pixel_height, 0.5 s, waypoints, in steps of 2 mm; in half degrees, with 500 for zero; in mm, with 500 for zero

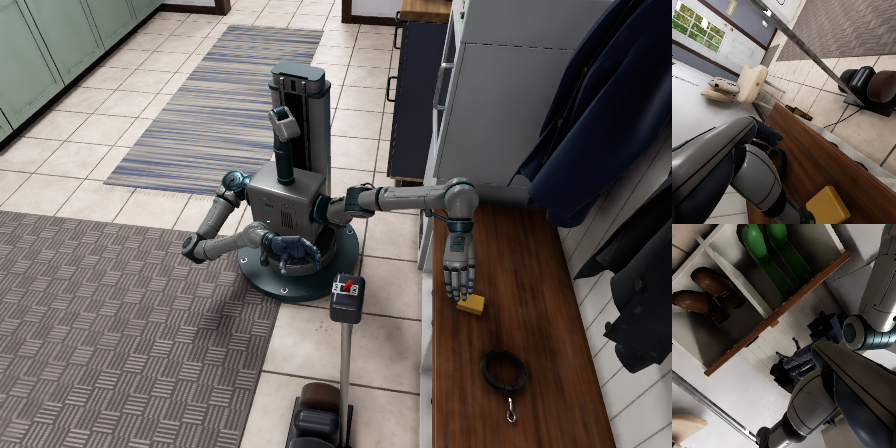R -97 1014 800, 29 -19 -94, 96 1 29, 85, tips 15 -3 122, 21 97 121, 4 98 123, -12 98 119, -28 96 101. L 316 925 696, 29 95 -9, 33 -2 94, 93, tips 15 10 122, 21 -104 119, 4 -105 123, -13 -106 119, -28 -102 98. Camera 1521, 0 72 70, 100 0 0

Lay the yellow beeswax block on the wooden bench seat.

done
